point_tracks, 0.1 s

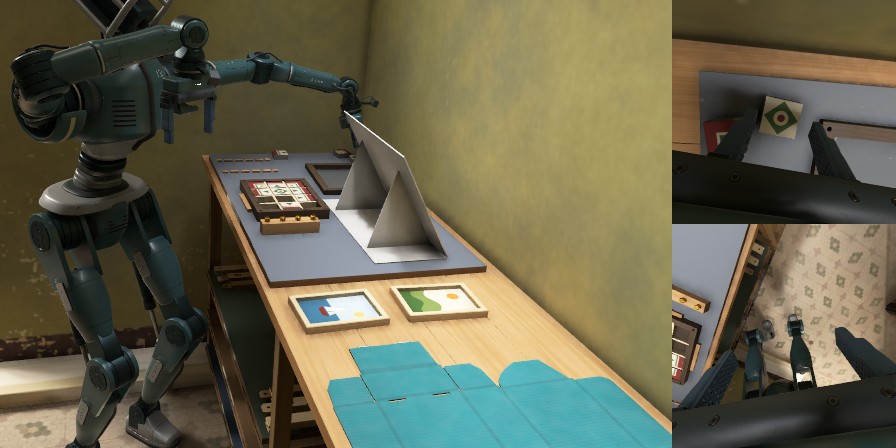R -313 -196 1485, -8 92 38, -54 28 -79, 110. L 75 -261 2358, 18 89 41, 17 38 -91, 59. Base. Camera 1590, 8 -92 -38
0: (188.3, 74.9, 1.439)
1: (209.0, 125.9, 1.536)
2: (166.1, 136.8, 1.433)
10: (351.3, 111.9, 2.308)
11: (359.6, 149.3, 2.322)
12: (354.9, 142.6, 2.394)
base: (0.000, 0.000, 0.000)

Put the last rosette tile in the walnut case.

10: (351.0, 113.1, 2.310)
11: (359.3, 150.4, 2.323)
12: (354.6, 143.7, 2.395)
